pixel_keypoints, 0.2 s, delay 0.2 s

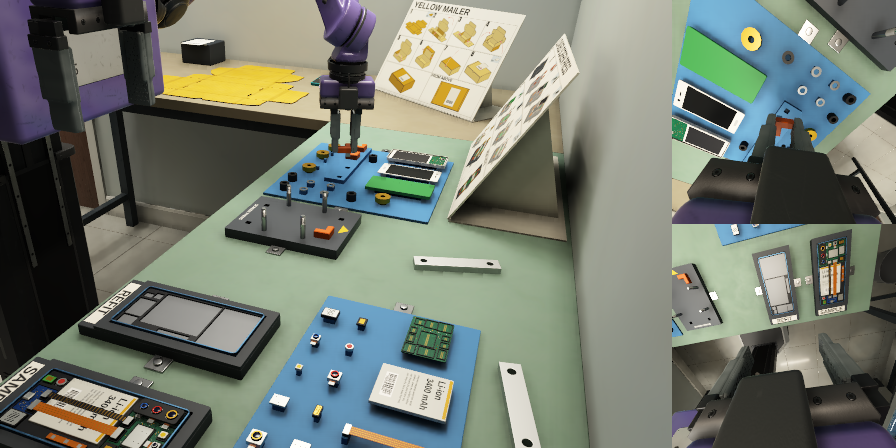R -226 -118 540, -4 89 46, -34 42 -84, 94. L 16 -148 1018, -3 89 46, -100 0 -7, 24. Base. Camera 411, 4 -89 -46

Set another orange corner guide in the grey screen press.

R251131498308302499228343499 L506313364500424365507419378 B500500500
